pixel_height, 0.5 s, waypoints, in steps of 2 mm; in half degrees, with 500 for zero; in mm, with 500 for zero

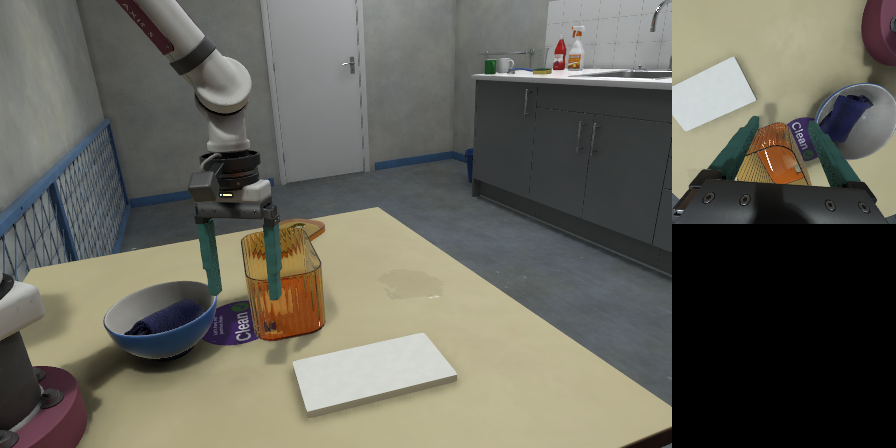R -137 276 529, -3 100 -4, -97 -2 23, 72. Camera 1134, -2 35 94, 100 7 0

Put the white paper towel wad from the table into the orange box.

R354317415504449498500
